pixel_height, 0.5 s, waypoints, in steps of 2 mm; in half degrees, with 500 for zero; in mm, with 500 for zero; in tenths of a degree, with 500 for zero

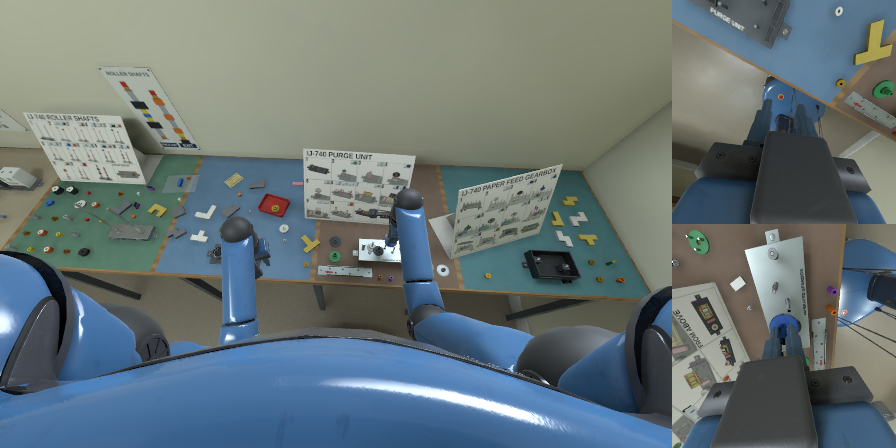R 200 780 387, 0 100 -1, -5 -1 -100, 11. L -248 767 290, 0 100 0, 97 0 25, 33. Base. Camera 1726, 0 87 50, 100 0 0

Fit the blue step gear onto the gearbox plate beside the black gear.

R388237469500500500489 L260262480 B500500500
